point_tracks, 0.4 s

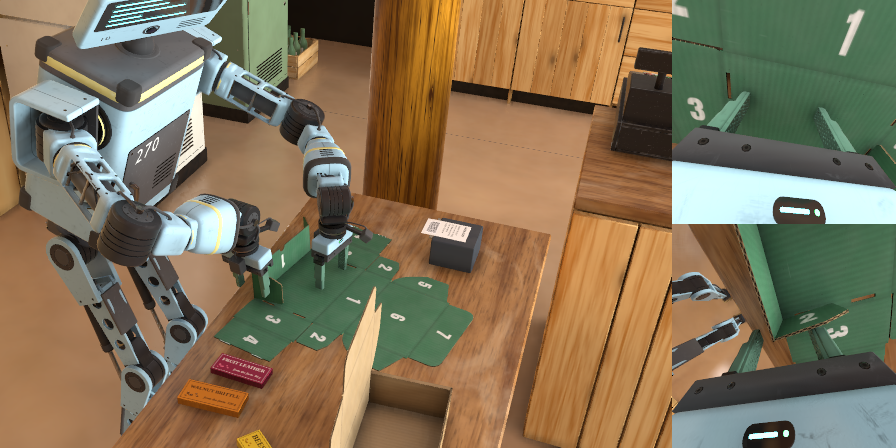R -194 144 1837, 7 76 65, 84 30 -45, 62. L -12 122 1940, -3 85 53, -54 43 -72, 90. Base. Camera 1148, 4 -85 -53
0: (244.1, 246.6, 1.759)
1: (237.8, 279.0, 1.855)
2: (266.0, 290.9, 1.818)
10: (331.7, 231.7, 1.876)
11: (317.8, 283.8, 1.900)
12: (342.2, 262.5, 1.979)
base: (0.000, 0.000, 0.000)

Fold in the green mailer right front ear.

0: (254.5, 233.1, 1.791)
1: (250.2, 265.7, 1.885)
2: (271.9, 276.0, 1.854)
10: (330.7, 234.8, 1.881)
11: (316.5, 286.5, 1.906)
12: (341.3, 265.1, 1.985)
